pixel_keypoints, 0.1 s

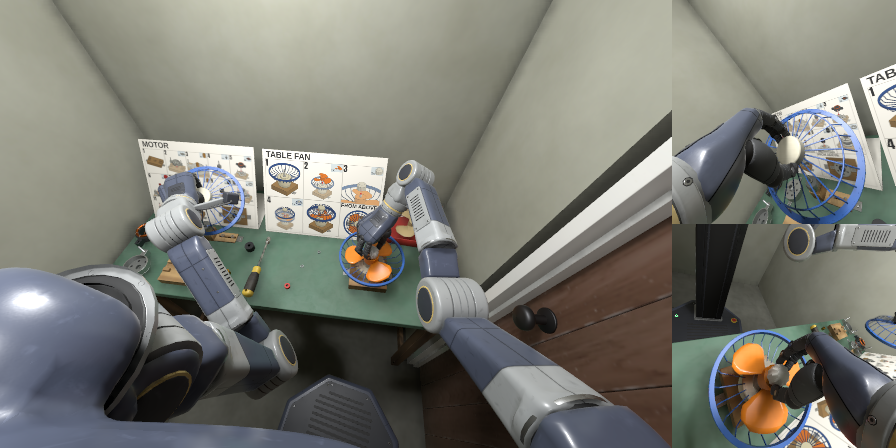R 105 76 698, 0 63 78, -84 43 -34, 29, tips 15 23 124, 24 68 126, 6 67 126, -10 40 66, -22 39 60. L -359 -73 635, -20 13 97, 42 90 -3, 38, tips 15 -20 124, 24 -73 125, 7 -72 126, -10 -43 56, -22 -42 51. Base. Camera 740, 0 -63 -78

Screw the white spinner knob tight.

R541499501540537491529539511t502523493i498489496m500489495r500500497l501500497 L345437499367468500360446499t505456483i498523493m499519493r500500500l501500500 B500500500
